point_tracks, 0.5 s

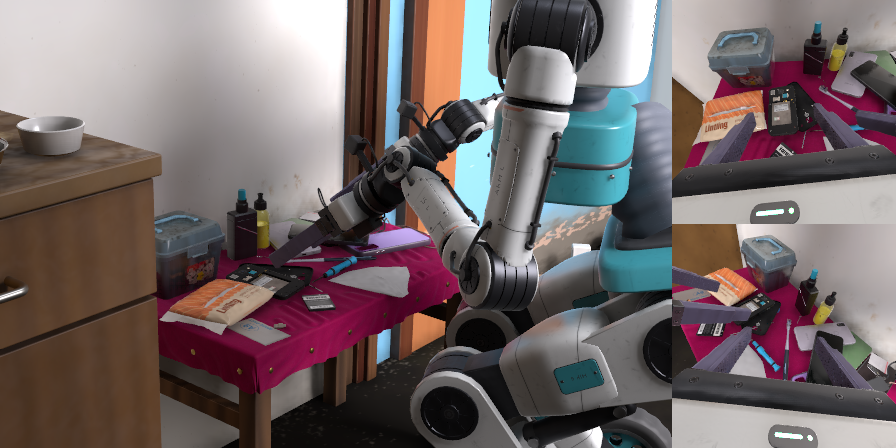R 13 -22 1951, -80 60 9, -13 -32 94, 110. L -63 40 1826, -67 46 58, 51 -27 82, 100. Base. Camera 706, 2 -95 -32
0: (397.6, 168.9, 1.939)
1: (347.7, 222.4, 1.890)
2: (337.5, 199.1, 2.012)
10: (346.3, 213.0, 1.757)
11: (315.7, 237.2, 1.875)
12: (275.8, 258.2, 1.777)
base: (0.000, 0.000, 0.000)

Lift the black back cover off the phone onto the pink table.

0: (397.6, 169.0, 1.940)
1: (347.7, 222.5, 1.890)
2: (337.5, 199.2, 2.012)
10: (336.6, 224.8, 1.775)
11: (295.9, 251.5, 1.866)
12: (281.6, 260.0, 1.834)
